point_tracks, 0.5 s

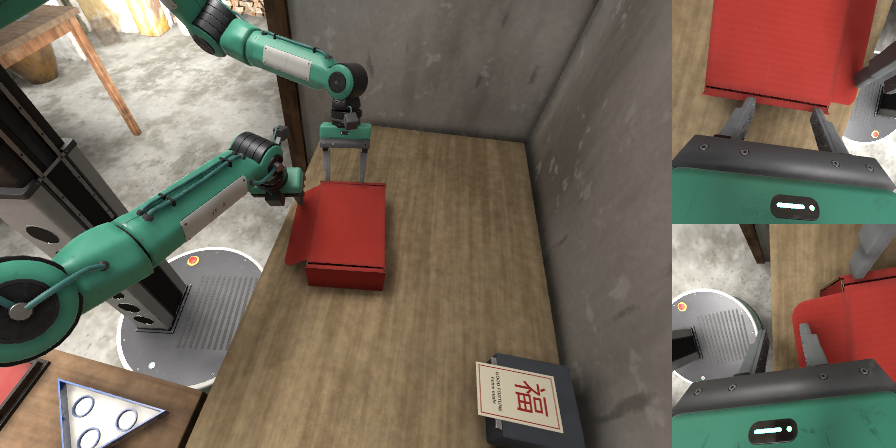R -109 -57 783, 15 29 95, 99 0 -15, 39. L 21 -113 795, -1 89 45, -100 -5 8, 70. Base. Camera 633, -3 -63 -78
0: (271.9, 177.0, 0.669)
1: (276.3, 198.7, 0.787)
2: (300.9, 198.4, 0.778)
10: (344.8, 123.6, 0.741)
11: (324.9, 174.7, 0.799)
12: (362.7, 176.2, 0.791)
base: (0.000, 0.000, 0.000)

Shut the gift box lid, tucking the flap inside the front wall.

0: (280.1, 182.2, 0.678)
1: (283.1, 202.9, 0.796)
2: (307.7, 202.6, 0.787)
10: (344.6, 127.8, 0.748)
11: (325.0, 178.1, 0.807)
12: (362.4, 179.5, 0.800)
